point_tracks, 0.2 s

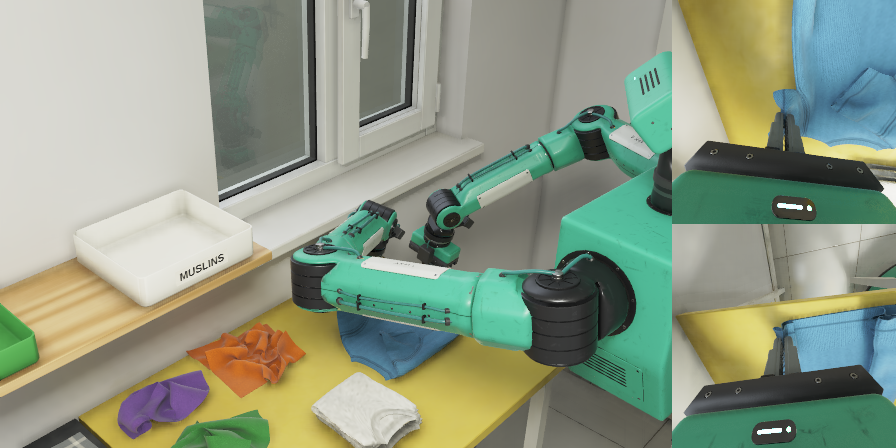R 215 131 1987, -14 79 59, 73 49 -48, 4. L 46 158 1852, -18 80 58, 53 57 -62, 4. Base. Camera 1907, 0 -87 -49
0: (435.8, 238.8, 1.916)
1: (421.2, 275.4, 1.993)
2: (428.9, 280.5, 1.982)
10: (366.3, 252.3, 1.783)
11: (358.6, 297.5, 1.845)
12: (352.8, 290.8, 1.860)
base: (0.000, 0.000, 0.000)

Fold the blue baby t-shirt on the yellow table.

0: (440.1, 239.4, 1.908)
1: (423.4, 274.6, 1.987)
2: (431.1, 280.1, 1.977)
10: (374.9, 251.0, 1.767)
11: (364.5, 295.6, 1.831)
12: (358.1, 288.7, 1.844)
